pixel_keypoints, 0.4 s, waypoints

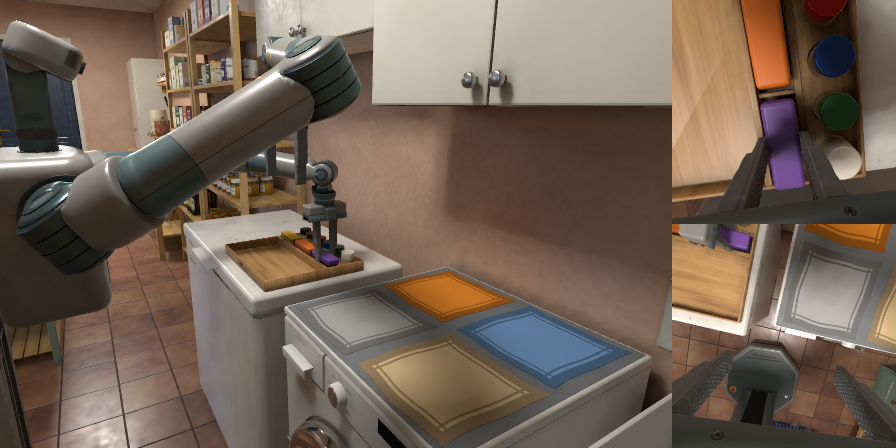R -117 -113 994, 0 96 27, 57 22 -79, 128. L -34 97 1348, 0 96 27, 86 -14 48, 39. Base. Camera 505, 0 -96 -27

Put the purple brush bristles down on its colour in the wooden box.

R447346500 L488490500498542503478548497 B500500500
